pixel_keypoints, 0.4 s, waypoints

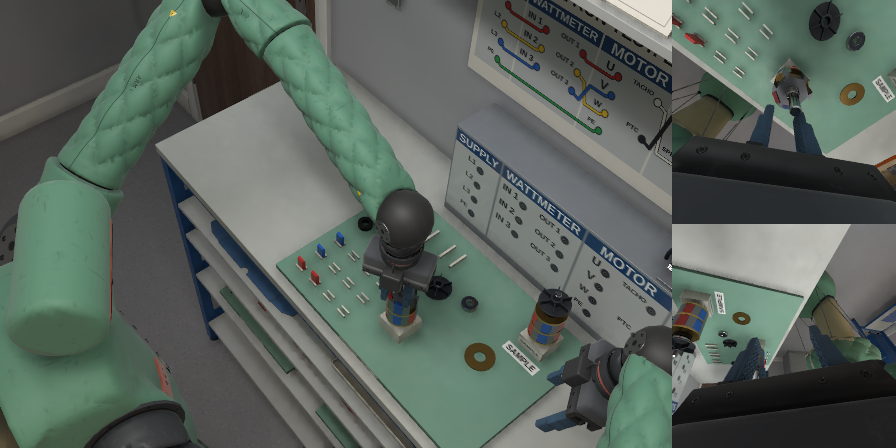R 315 258 1116, -42 42 80, -38 72 -58, 68. L 103 123 1304, 0 62 78, 92 31 -25, 28. Camera 1246, 0 -62 -78

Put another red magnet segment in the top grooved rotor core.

R771729500 L494497571504569563486548569
